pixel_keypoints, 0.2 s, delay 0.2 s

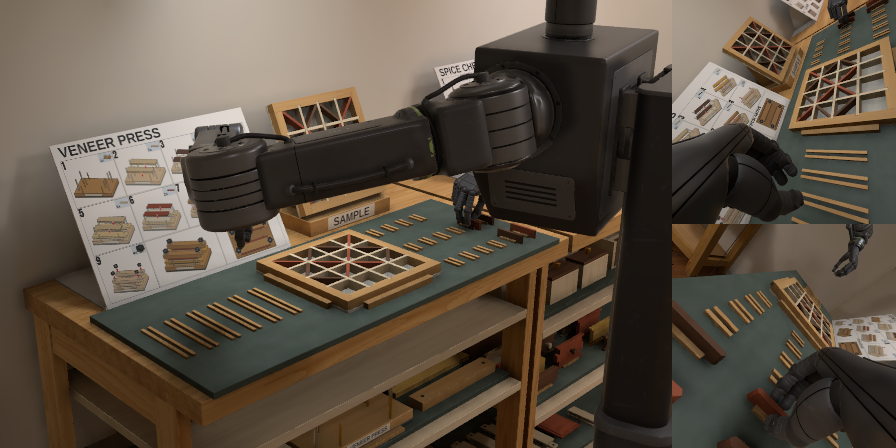R 280 -10 1955, -16 92 36, -72 14 -68, 12, tips 13 27 104, 20 52 105, 5 51 105, -8 33 56, -18 33 51. L -150 23 1484, 0 94 35, -2 35 -94, 13, tips 13 -27 105, 20 -52 106, 5 -52 105, -8 -34 56, -18 -33 50. Base. Camera 705, 0 -94 -35

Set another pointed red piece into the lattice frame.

R644411500635490499628493501t500505500i499497500m499496499r500500500l500500500 L403412500404526499407513502t500500500i500500500m500500500r500500500l500500500 B500500500
